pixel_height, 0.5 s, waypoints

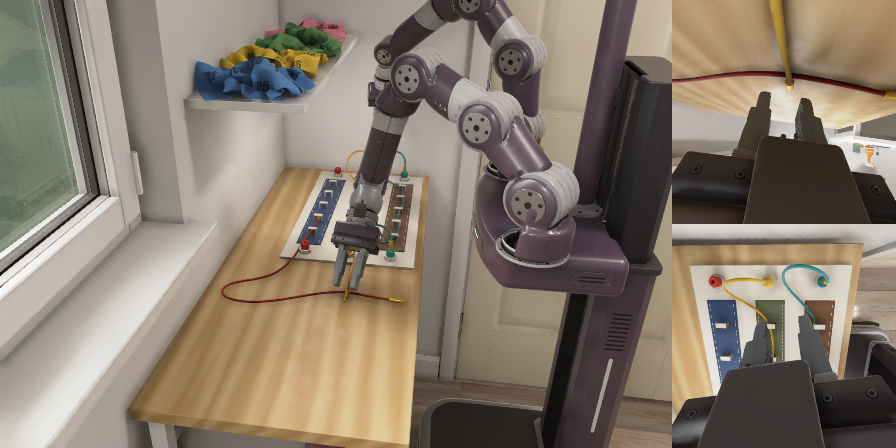R 133 523 1627, -1 96 27, 100 0 1, 30. L 21 677 1059, -25 71 -66, 94 1 -34, 28. Base. Camera 713, 0 46 89, 100 0 0

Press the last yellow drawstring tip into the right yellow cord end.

R383124190 L345291016500496500492 B500500500
